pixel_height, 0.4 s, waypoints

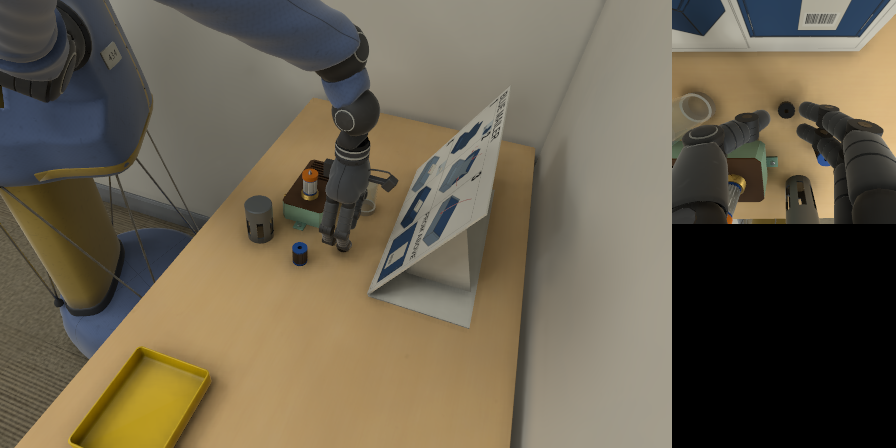R 48 633 643, 0 100 -1, -41 -1 -91, 34, tips 0 -29 177, 15 27 178, -15 28 178. Base. Camera 686, 3 69 72, 100 -5 0

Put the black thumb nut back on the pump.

R344240022500499500501t500500500i500501500m500499500 B500500500
